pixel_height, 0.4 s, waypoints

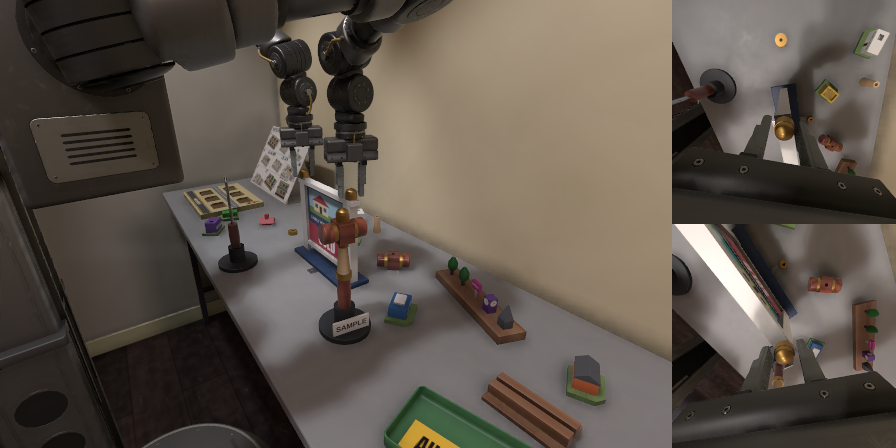R 28 243 762, 0 100 0, 98 0 20, 35. L -97 244 957, 0 100 0, 98 0 18, 35. Camera 489, -1 39 92, 100 3 0

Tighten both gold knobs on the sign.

R350190246500382500500 L303171245500382500500
